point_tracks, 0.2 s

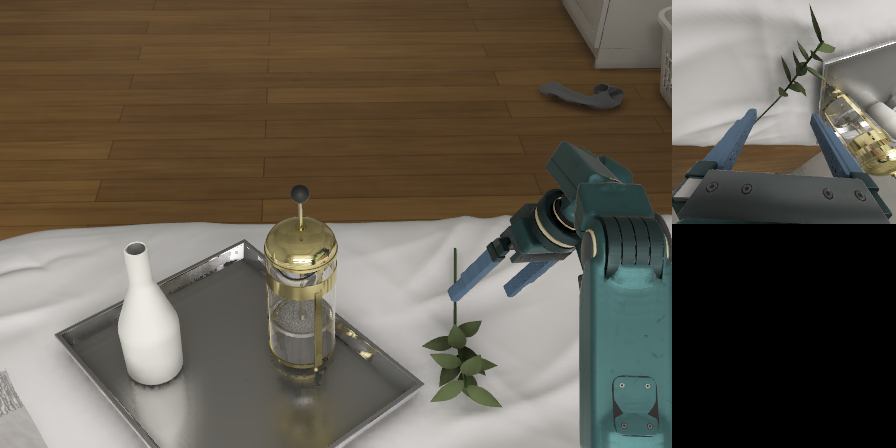R 189 82 1086, -42 54 73, -86 2 -51, 80. Camera 845, 1 -79 -61
0: (541.4, 237.4, 0.999)
1: (515.0, 285.9, 1.111)
2: (453.6, 290.4, 1.060)

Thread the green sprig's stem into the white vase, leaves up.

0: (542.6, 237.8, 1.013)
1: (514.4, 293.0, 1.119)
2: (450.6, 279.7, 1.077)
